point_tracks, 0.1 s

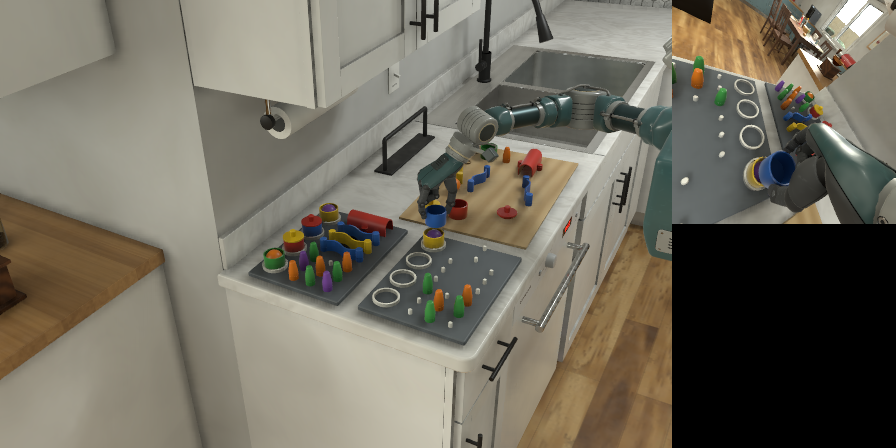R 236 -30 1661, 5 85 52, -95 20 -24, 28, tips 15 17 124, 15 76 126, 6 45 63, -10 43 56, -22 42 51. Base. Camera 955, -5 -85 -52
0: (436.2, 164.8, 1.599)
1: (444.1, 208.3, 1.667)
2: (425.3, 212.3, 1.655)
3: (0.015, 0.017, 0.124)
4: (0.015, 0.076, 0.126)
5: (0.006, 0.045, 0.063)
6: (-0.010, 0.043, 0.056)
7: (-0.022, 0.042, 0.051)
base: (0.000, 0.000, 0.000)

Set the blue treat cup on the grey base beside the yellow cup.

0: (426.1, 179.5, 1.567)
1: (431.4, 223.9, 1.633)
2: (418.3, 226.6, 1.626)
3: (0.015, 0.029, 0.123)
4: (0.016, 0.065, 0.124)
6: (-0.011, 0.042, 0.056)
